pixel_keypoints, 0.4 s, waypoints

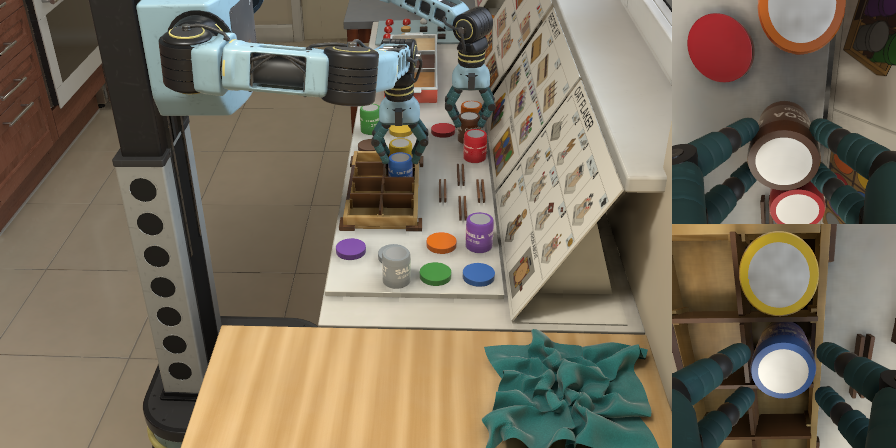R 137 -149 1749, 6 84 54, 99 1 -12, 45, tips 18 -31 130, 19 31 131, -19 32 131, -19 -31 131. L 307 -243 1891, 5 84 53, 99 1 -11, 35, tips 19 25 131, 19 -25 131, -19 -26 131, -19 26 131. Base. Camera 1673, -5 -84 -54

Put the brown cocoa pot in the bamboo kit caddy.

R583311453566392455600392454t500499500i500501500m500501500r500499500 L630218467636295469619295468t500484495i500526490m500526491r500475491 B500500500
